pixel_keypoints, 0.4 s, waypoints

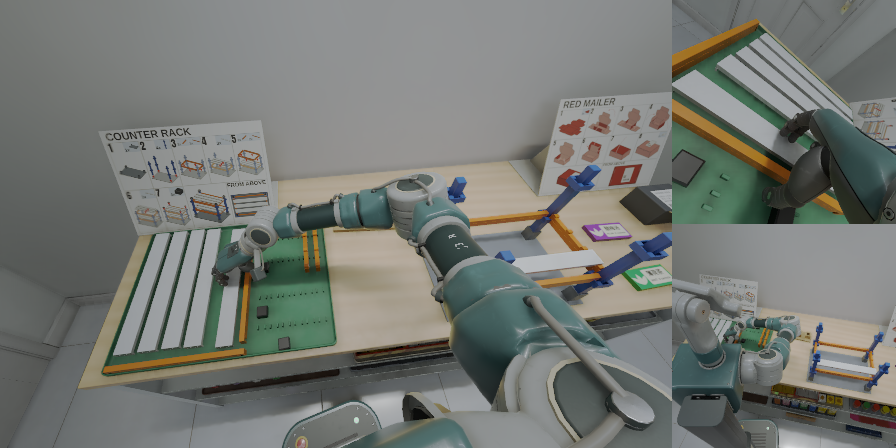R -256 147 711, -1 61 79, -99 10 -9, 72, tips 15 3 124, 24 91 126, 6 89 125, -10 40 66, -22 39 59. Base. Head -19 52. Camera 1534, 0 -62 -79

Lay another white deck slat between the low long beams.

R386545492419575493382582493t500500500i500500500m500503501r500500500l500500500 B500500500
